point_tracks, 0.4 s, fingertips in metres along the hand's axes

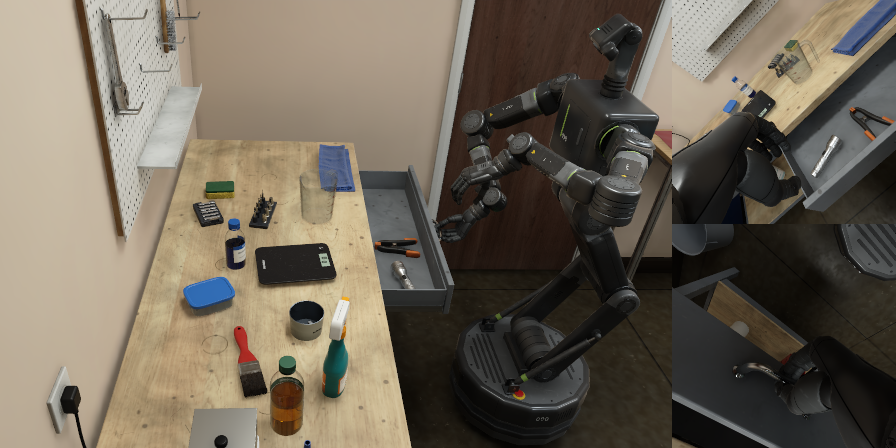R 356 13 2133, -99 10 0, 8 82 57, 0, tips 16 48 121, 20 55 124, 7 49 124, -13 58 121, -28 62 109. L 380 -73 1745, -15 81 57, 98 20 -2, 35, tips 15 -22 124, 21 -72 125, 4 -72 125, -12 -72 121, -28 -74 109. Base. Camera 1242, 5 -83 -56
0: (469.4, 223.2, 2.133)
1: (435.7, 224.3, 2.127)
2: (435.6, 228.9, 2.138)
3 thumb: (0.016, 0.048, 0.121)
4 index: (0.020, 0.055, 0.124)
5 middle: (0.007, 0.049, 0.124)
6 ring: (-0.013, 0.058, 0.121)
7 little: (-0.028, 0.062, 0.109)
10: (478.4, 161.8, 1.676)
11: (475.8, 199.6, 1.744)
12: (457.2, 195.8, 1.745)
13 thumb: (0.015, -0.022, 0.124)
14 index: (0.021, -0.072, 0.125)
15 middle: (0.004, -0.072, 0.125)
16 ring: (-0.012, -0.072, 0.121)
17 little: (-0.028, -0.074, 0.109)
base: (0.000, 0.000, 0.000)

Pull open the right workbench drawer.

0: (471.1, 223.1, 2.132)
1: (437.4, 224.5, 2.127)
2: (437.4, 229.1, 2.139)
3 thumb: (0.021, 0.081, 0.099)
4 index: (0.019, 0.034, 0.114)
5 middle: (0.005, 0.040, 0.119)
6 ring: (-0.012, 0.054, 0.120)
7 little: (-0.027, 0.058, 0.108)
10: (478.9, 161.6, 1.676)
11: (476.3, 199.5, 1.744)
12: (457.6, 195.7, 1.745)
15 middle: (0.004, -0.073, 0.125)
17 little: (-0.028, -0.073, 0.109)
base: (-0.084, 0.001, 0.001)
